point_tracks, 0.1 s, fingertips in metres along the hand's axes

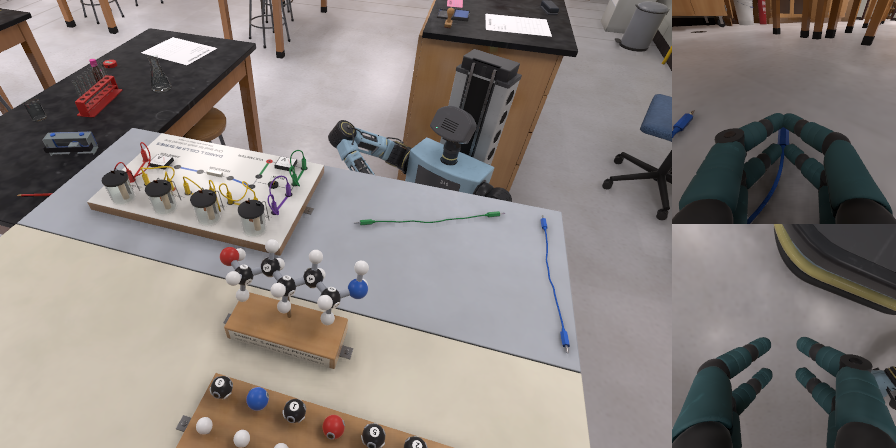R 172 45 1804, 1 67 74, 93 26 -25, 25, tips 19 -20 131, 19 20 131, -19 20 131, -19 -21 131. L 292 449 1740, -88 47 -4, -38 -65 65, 0, tips 19 5 131, 19 -6 131, -19 -9 131, -19 8 131. Base. Camera 1585, 2 -71 -70
0: (376.7, 214.2, 1.716)
1: (370.0, 232.0, 1.810)
2: (379.9, 234.8, 1.799)
3 thumb: (0.019, -0.020, 0.131)
4 index: (0.019, 0.020, 0.131)
5 middle: (-0.019, 0.020, 0.131)
6 ring: (-0.019, -0.021, 0.131)
10: (430.3, 317.1, 1.745)
11: (404.0, 329.0, 1.747)
12: (406.4, 332.9, 1.734)
13 thumb: (0.019, 0.005, 0.131)
14 index: (0.019, -0.006, 0.131)
15 middle: (-0.019, -0.009, 0.131)
16 ring: (-0.019, 0.008, 0.131)
base: (0.000, 0.000, 0.000)

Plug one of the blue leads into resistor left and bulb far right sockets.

0: (376.7, 214.2, 1.716)
1: (370.0, 232.0, 1.810)
2: (379.8, 234.8, 1.799)
5 middle: (-0.019, 0.021, 0.131)
10: (429.5, 311.2, 1.727)
11: (402.7, 322.7, 1.734)
12: (404.9, 326.7, 1.721)
13 thumb: (0.019, -0.007, 0.125)
14 index: (0.019, 0.014, 0.121)
15 middle: (-0.019, 0.010, 0.121)
16 ring: (-0.019, -0.011, 0.122)
